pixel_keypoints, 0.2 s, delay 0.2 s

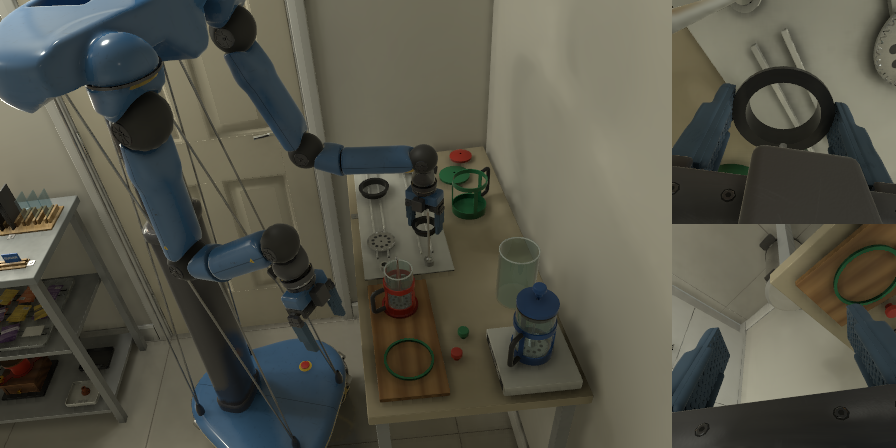R -23 215 1194, 37 80 47, 52 -60 61, 94. L 254 1 1628, 12 76 63, -82 -28 49, 75. Base. Camera 1136, -12 -77 -63

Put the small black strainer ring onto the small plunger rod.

R465588500 L606424441592471445620486443 B500500500
